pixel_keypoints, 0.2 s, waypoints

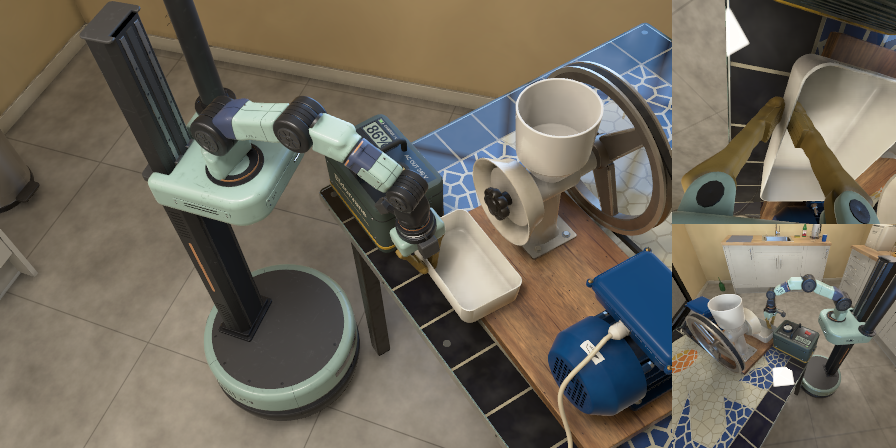R 165 71 1324, 23 55 80, 87 -49 9, 2. Camera 1174, -13 -60 -79

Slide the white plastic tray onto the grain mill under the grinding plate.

R589492506594548506601542506
